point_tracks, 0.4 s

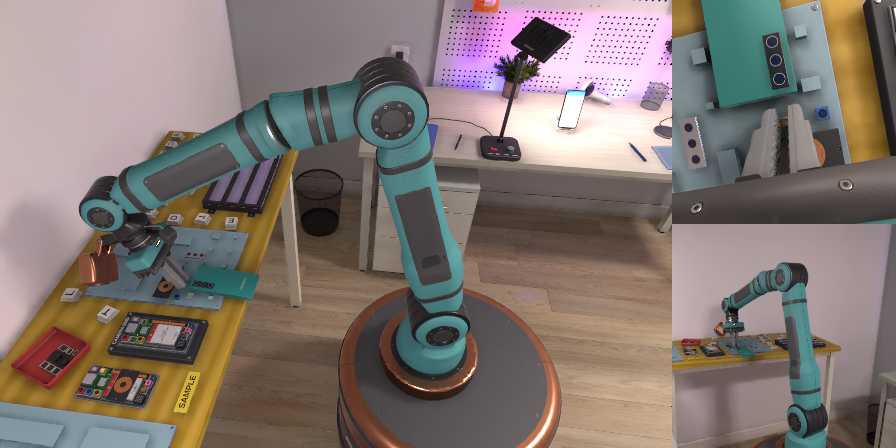R -334 120 1031, 42 71 57, -13 67 -73, 9. Camera 809, 0 -74 -67
0: (143.5, 240.5, 0.962)
1: (182.0, 273.7, 1.042)
2: (177.1, 283.9, 1.020)

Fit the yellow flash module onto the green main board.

0: (133.1, 236.7, 0.932)
1: (173.4, 271.5, 1.011)
2: (168.3, 281.6, 0.990)
